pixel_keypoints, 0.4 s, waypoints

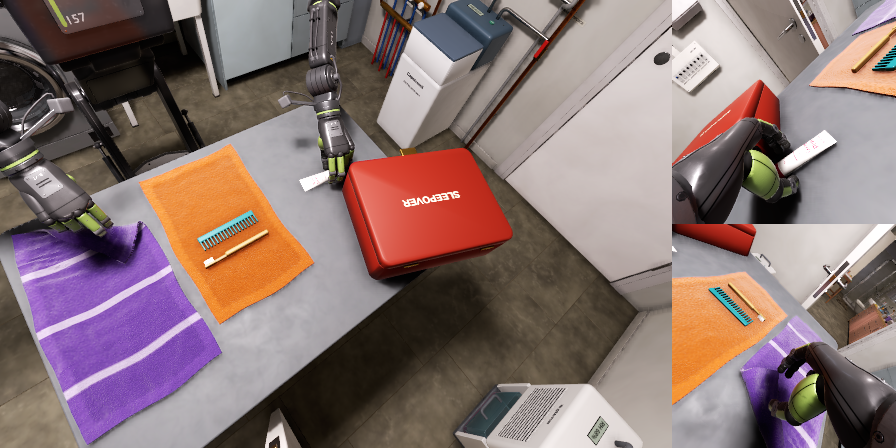R -472 -13 643, -16 44 89, 75 64 -18, 40, tips 15 19 124, 24 75 125, 7 74 125, -10 40 66, -21 39 60. L -17 -138 877, -6 67 74, -39 -70 60, 41, tips 14 -19 124, 24 -75 125, 6 -75 125, -10 -41 66, -22 -39 60. Base. Camera 737, 16 -44 -88

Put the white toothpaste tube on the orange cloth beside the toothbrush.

R223438500248473501269505500t500500500m500500500l501500500 L495364503488413500496431506t501496500i500505500m500504500r500500499l500500500 B500500500
